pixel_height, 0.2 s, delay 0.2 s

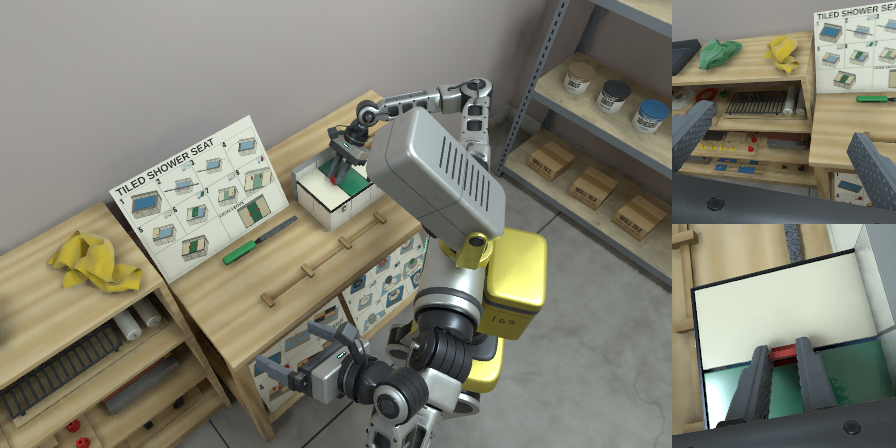R 2 1078 968, -42 83 -38, -67 0 75, 21. L -72 766 322, -78 37 50, 62 41 67, 110. Base. Camera 1196, 0 80 60, 100 0 0

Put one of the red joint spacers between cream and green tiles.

R334176117500500500513 L289344430 B500500500
